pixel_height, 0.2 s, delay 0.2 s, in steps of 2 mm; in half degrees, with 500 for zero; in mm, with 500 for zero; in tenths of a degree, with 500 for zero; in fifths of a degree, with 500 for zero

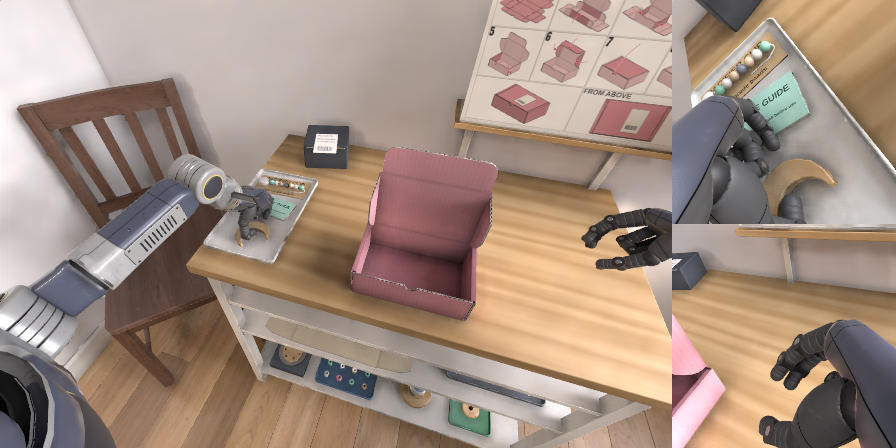R 420 404 329, -70 71 10, 14 0 99, 31, tips 15 24 125, 24 70 125, 7 70 126, -10 40 66, -21 39 60. L -178 551 520, -2 100 -5, -36 -5 -93, 26, tips 17 -19 106, 16 -75 108, 6 -44 74, -10 -40 66, -21 -39 59. Base. Head 12 46. Camera 1336, 0 72 69, 100 0 0

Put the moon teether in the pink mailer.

R599250466500500500501t500500500i500500500m500500500l499500500 L259228390500500500499t500498500i500502500m500500500r500500500l500500500
